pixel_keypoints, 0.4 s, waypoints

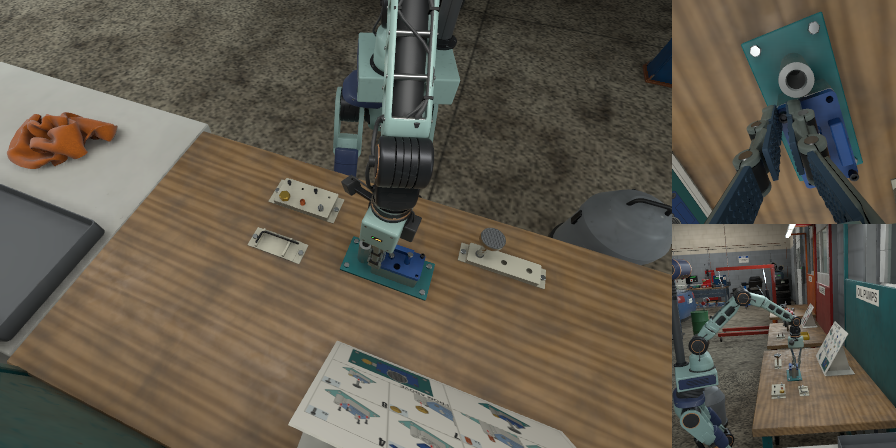R 84 67 667, -1 52 85, 45 -76 47, 8. Base. Camera 681, 1 -52 -85

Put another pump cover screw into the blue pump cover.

R548502500536561495544536505
